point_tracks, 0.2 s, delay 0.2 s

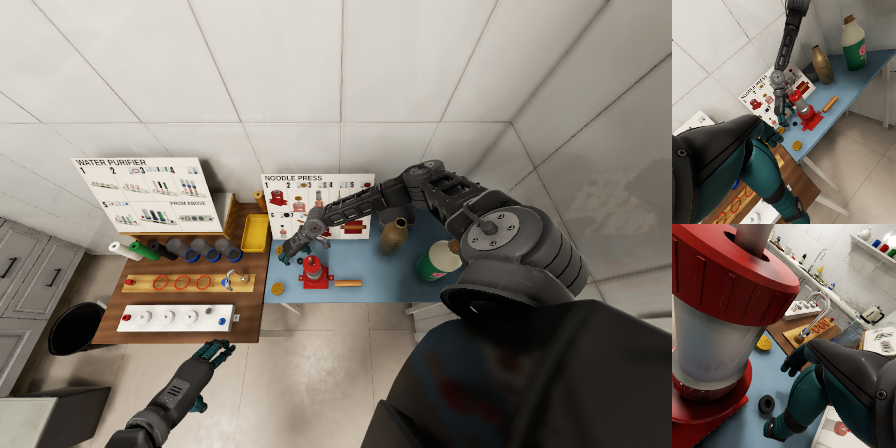R -151 131 887, 0 46 89, -91 37 -19, 73, tips 15 3 124, 24 91 125, 7 91 125, -10 40 66. L -269 343 504, -1 45 89, -28 85 -44, 96, tips 15 12 123, 21 -106 124, 4 -106 125, -13 -107 122. Base. Head -60 63. Camera 917, 0 -45 -89
0: (291.6, 244.6, 0.781)
1: (307.8, 251.3, 0.896)
2: (285.7, 260.7, 0.879)
3: (0.015, 0.003, 0.124)
4: (0.024, 0.091, 0.125)
5: (0.007, 0.091, 0.125)
6: (-0.010, 0.040, 0.066)
10: (184.0, 385.5, 0.397)
11: (201.8, 406.4, 0.479)
12: (228.2, 346.9, 0.530)
13: (0.015, 0.012, 0.123)
14: (0.021, -0.106, 0.124)
15: (0.004, -0.106, 0.125)
16: (-0.013, -0.107, 0.122)
base: (0.000, 0.000, 0.000)
head: (-1.047, 1.101)

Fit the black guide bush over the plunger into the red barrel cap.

0: (292.3, 245.7, 0.792)
1: (307.3, 252.6, 0.906)
2: (287.5, 261.0, 0.890)
3: (0.015, 0.011, 0.124)
4: (0.024, 0.083, 0.125)
5: (0.007, 0.084, 0.125)
10: (184.4, 385.5, 0.398)
11: (202.1, 406.4, 0.479)
12: (228.5, 347.0, 0.530)
head: (-1.045, 1.101)
